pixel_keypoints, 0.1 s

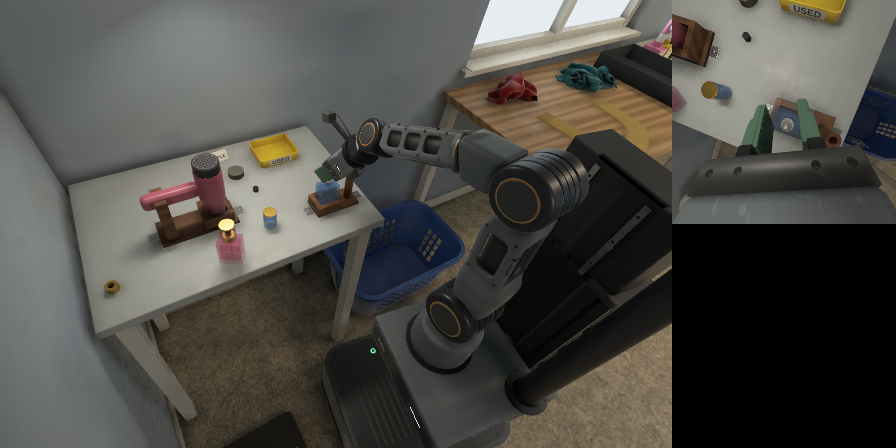R -22 -132 912, -60 24 76, 52 -61 60, 32. Base. Camera 721, 9 -65 -75

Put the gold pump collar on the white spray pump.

R520373465482413467494396468 B500500500
